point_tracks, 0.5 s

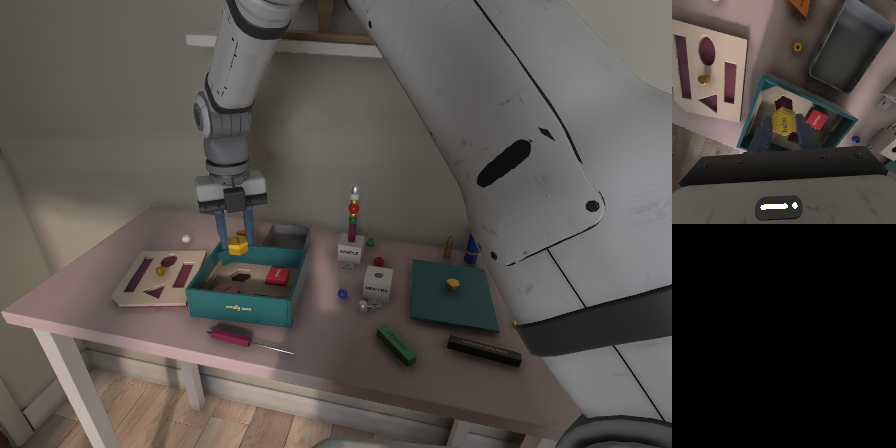R -180 27 678, -4 87 50, 92 -16 35, 33. Base. Camera 468, 4 -86 -50
0: (228.9, 176.6, 0.618)
1: (220.9, 240.6, 0.668)
2: (250.4, 235.4, 0.687)
base: (0.000, 0.000, 0.000)

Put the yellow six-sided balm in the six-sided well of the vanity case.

0: (229.7, 180.4, 0.620)
1: (222.0, 243.5, 0.672)
2: (250.4, 238.5, 0.690)
